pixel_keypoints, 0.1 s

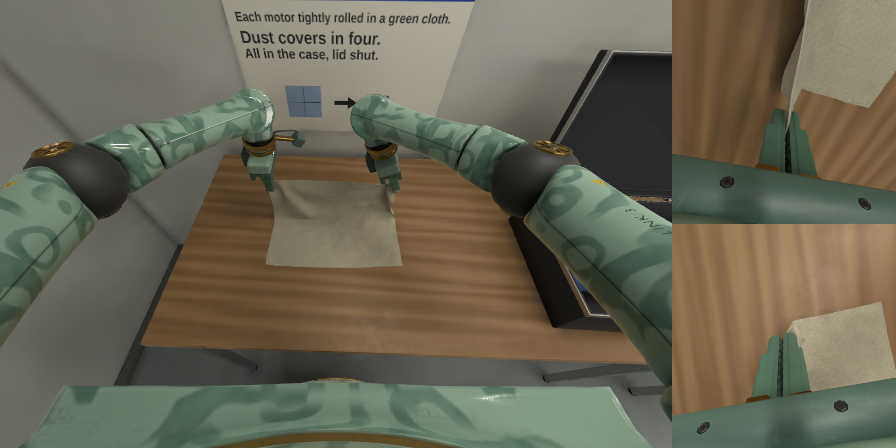R 152 -102 652, 39 51 77, 1 83 -56, 2. L -173 -101 665, -5 57 82, 2 82 -57, 2. Base. Head 0 54. Camera 628, 0 -58 -81

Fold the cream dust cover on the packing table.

R546403499556445503557452511 L425400503434452515434446506
